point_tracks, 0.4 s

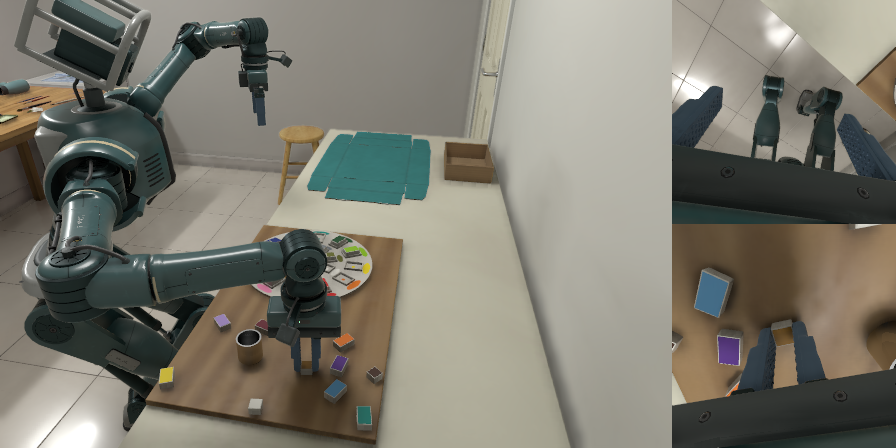R -49 228 775, 0 87 48, -100 0 -1, 18. L -207 -295 1264, -1 87 48, 24 47 -85, 110. Base. Camera 607, 1 -87 -48
0: (303.4, 303.4, 0.717)
1: (317.0, 360.9, 0.775)
2: (293.9, 361.1, 0.775)
10: (254.7, 67.3, 1.206)
11: (260.7, 120.4, 1.209)
12: (255.8, 107.1, 1.319)
base: (0.000, 0.000, 0.000)

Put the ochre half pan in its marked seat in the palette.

0: (301.2, 273.2, 0.722)
1: (313.7, 333.0, 0.780)
2: (293.2, 332.4, 0.781)
